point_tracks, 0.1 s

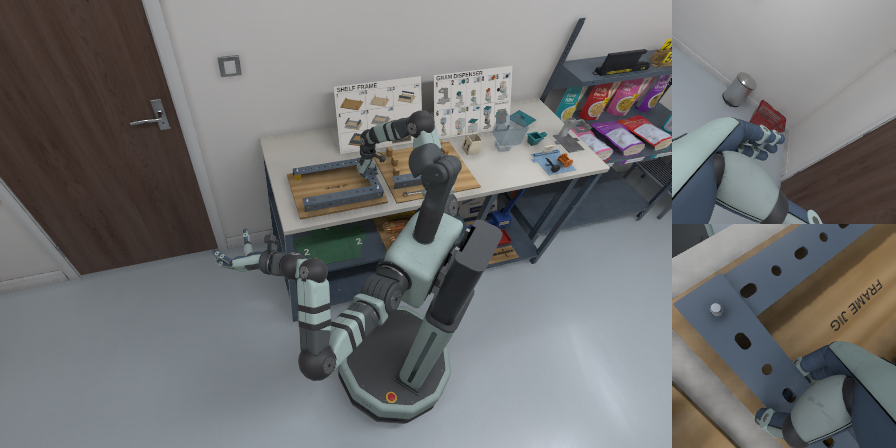R 159 -211 1748, 57 36 74, -77 55 33, 13, tips 13 23 103, 18 48 104, 5 48 105, -10 44 101. L -286 52 1108, -57 -62 54, 78 -61 11, 81, tips 13 10 103, 18 -89 104, 3 -89 105, -11 -90 102. Base. Camera 2081, 4 -64 -77
0: (357.2, 160.9, 1.659)
1: (374.9, 171.8, 1.743)
2: (368.8, 176.2, 1.753)
3: (0.013, 0.023, 0.103)
4: (0.018, 0.048, 0.104)
5: (0.005, 0.048, 0.105)
6: (-0.010, 0.044, 0.101)
10: (250.0, 272.3, 1.043)
11: (245.0, 230.8, 1.114)
12: (215.2, 253.6, 1.103)
13: (0.013, 0.010, 0.103)
14: (0.018, -0.089, 0.104)
15: (0.003, -0.089, 0.105)
16: (-0.011, -0.090, 0.102)
base: (0.000, 0.000, 0.000)

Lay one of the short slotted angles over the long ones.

0: (356.5, 160.2, 1.659)
1: (376.3, 170.2, 1.737)
2: (366.7, 177.4, 1.754)
3: (0.013, 0.013, 0.104)
4: (0.018, 0.064, 0.104)
5: (0.004, 0.062, 0.105)
6: (-0.010, 0.057, 0.102)
10: (250.0, 272.4, 1.043)
11: (245.0, 230.8, 1.114)
12: (215.1, 253.6, 1.103)
